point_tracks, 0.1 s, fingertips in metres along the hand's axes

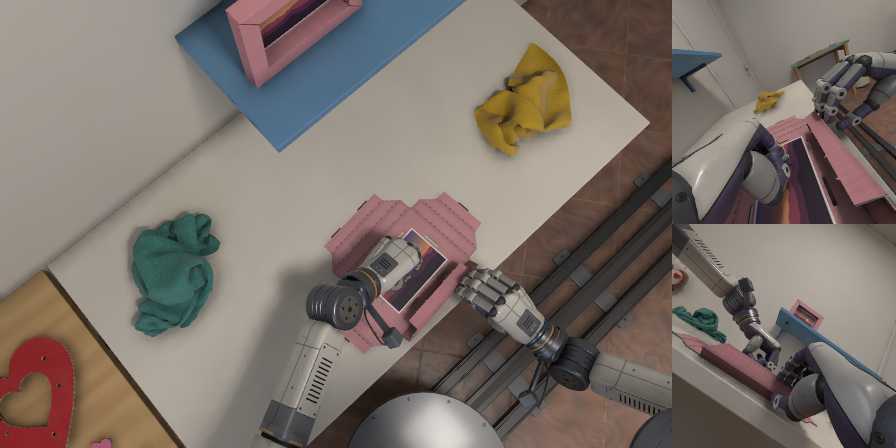R 237 127 999, -67 -38 64, -41 -52 -74, 16, tips 15 30 124, 21 61 124, 4 62 124, -12 65 122, -28 66 109. L 148 81 1033, 41 12 91, -58 80 16, 0, tips 21 -44 80, 17 -48 124, 6 -44 74, -10 -40 66, -23 -39 60. Base. Camera 1816, 0 -24 -97
0: (521.9, 325.1, 0.923)
1: (466.3, 296.3, 1.013)
2: (461.6, 287.8, 0.986)
3 thumb: (0.015, 0.030, 0.124)
4 index: (0.021, 0.061, 0.124)
5 middle: (0.004, 0.062, 0.124)
6 ring: (-0.012, 0.065, 0.122)
7 little: (-0.028, 0.066, 0.109)
10: (393.4, 262.7, 0.924)
11: (409.9, 270.0, 1.035)
12: (416.3, 261.7, 1.031)
13 thumb: (0.021, -0.044, 0.080)
14 index: (0.017, -0.048, 0.124)
15 middle: (0.006, -0.044, 0.074)
16 ring: (-0.010, -0.040, 0.066)
17 little: (-0.023, -0.039, 0.060)
base: (0.000, 0.000, 0.000)

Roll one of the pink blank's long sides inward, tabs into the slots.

0: (513.6, 318.3, 0.932)
1: (458.0, 289.0, 1.019)
2: (453.6, 279.4, 0.985)
4 index: (0.022, 0.067, 0.126)
5 middle: (0.004, 0.069, 0.127)
6 ring: (-0.013, 0.065, 0.122)
10: (393.1, 263.5, 0.936)
11: (409.1, 271.7, 1.046)
12: (415.4, 263.5, 1.043)
14 index: (0.016, -0.052, 0.126)
17 little: (-0.022, -0.039, 0.061)
